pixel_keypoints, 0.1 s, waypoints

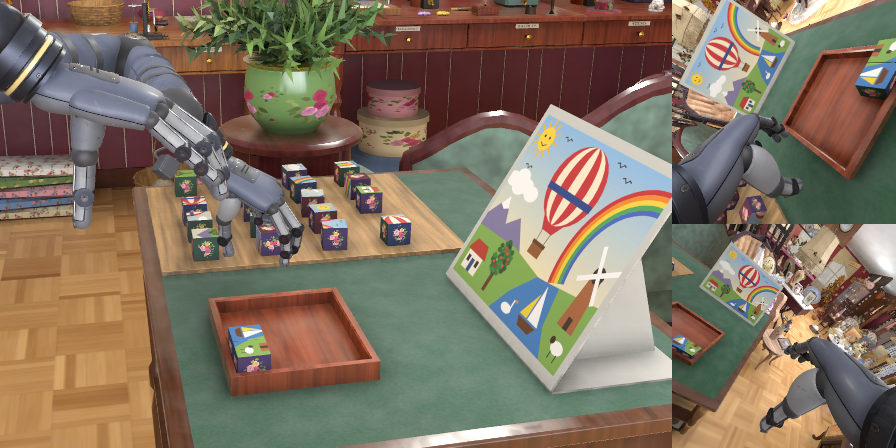R -163 -23 816, 19 90 39, 95 -26 15, 96, tips 15 -12 123, 21 106 124, 4 106 125, -13 107 122, -28 104 102. L -111 38 1317, 1 86 51, -98 -8 16, 67, tips 15 -6 124, 24 -88 126, 7 -88 126, -10 -41 65, -21 -39 59. Camera 578, 2 -94 -35

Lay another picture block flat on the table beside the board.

R275259500247484500378434500 L412410540393510547450522538t500500500i500500500m500500500r500501501l501499500
